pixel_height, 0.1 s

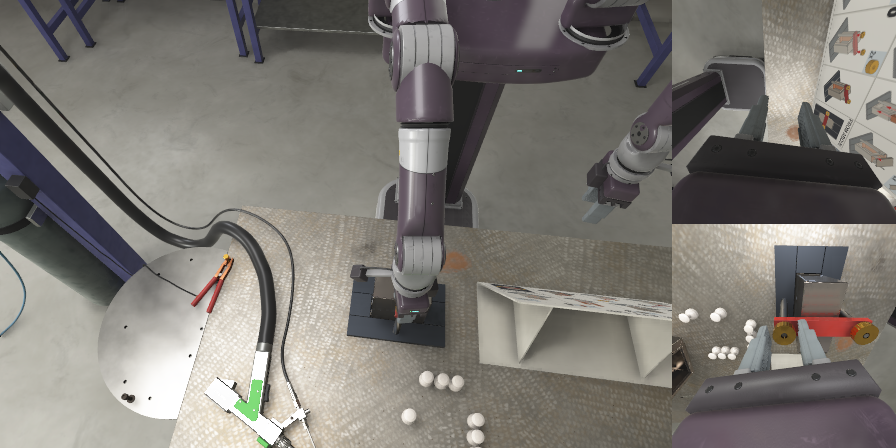R 104 776 283, 0 100 0, -6 0 100, 39. L 504 739 478, 0 100 1, -28 1 -96, 43. Base. Camera 953, -3 85 52, 100 3 0

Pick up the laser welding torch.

R402305178500445500500 L591206215 B500500500
